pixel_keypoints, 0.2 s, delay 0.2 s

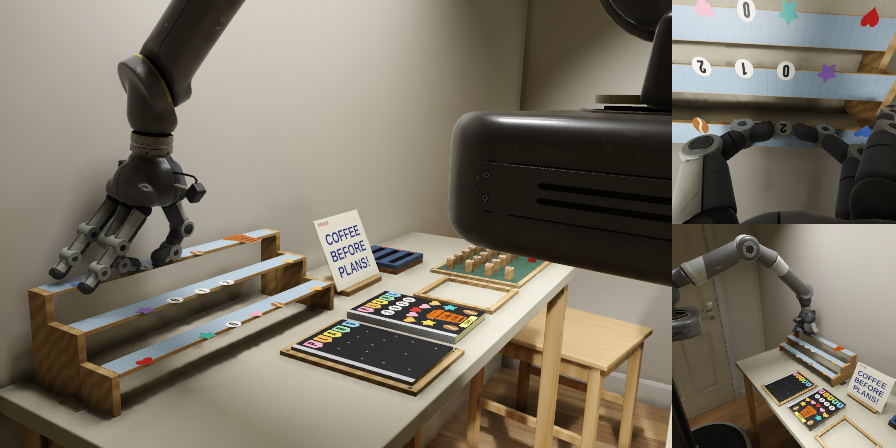R -291 64 938, -13 95 28, -55 16 -82, 24, tips 0 -25 158, 30 122 159, 0 23 160, -30 125 157. Base. Camera 399, 2 -98 -21

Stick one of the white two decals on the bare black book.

R315451501321560499301569503t500504500i500502498m500495500r500500500 B500500500
